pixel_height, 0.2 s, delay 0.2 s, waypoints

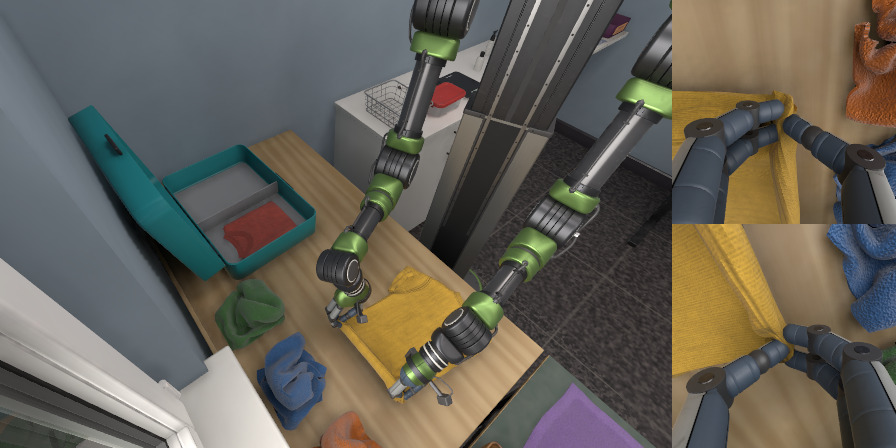R 41 877 397, -22 96 -17, -91 -26 -33, 0, tips 0 -4 141, 12 8 144, -12 6 144. L 182 877 219, -22 96 -17, -85 -27 -46, 0, tips 0 7 142, 12 -9 144, -12 -9 145. Base. Camera 942, 3 77 64, 100 -3 0

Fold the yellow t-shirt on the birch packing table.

R340318066499500501500t500523485i500480490m500482490 L400391066499500501500t500476485i500521489m500520489 B534484500
